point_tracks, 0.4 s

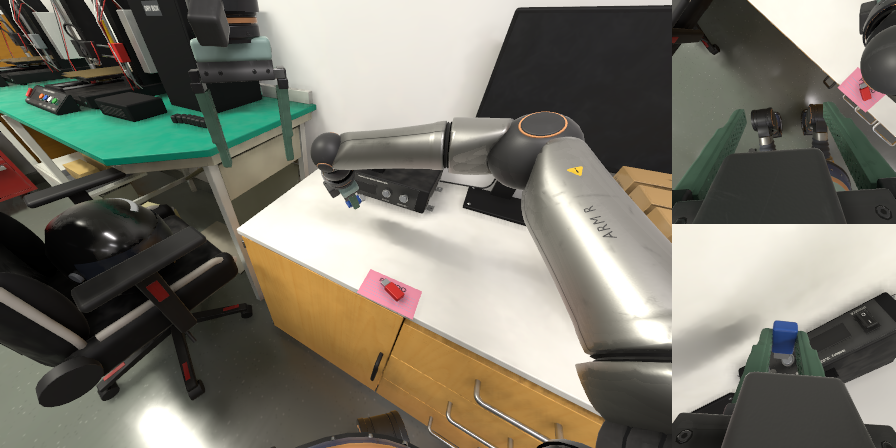R 45 -64 632, 25 28 93, -47 -80 37, 23. L -117 -104 353, 0 75 66, 97 -16 18, 80. Camera 467, 0 -75 -66
0: (341.8, 179.0, 0.521)
1: (355.8, 205.5, 0.624)
2: (347.8, 193.4, 0.640)
10: (234.8, 56.0, 0.273)
11: (290.8, 150.0, 0.362)
12: (222.1, 157.2, 0.343)

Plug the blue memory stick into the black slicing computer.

0: (345.7, 164.9, 0.520)
1: (357.2, 186.7, 0.630)
2: (356.8, 179.6, 0.634)
10: (234.8, 56.0, 0.273)
11: (290.8, 150.0, 0.362)
12: (222.2, 157.2, 0.343)
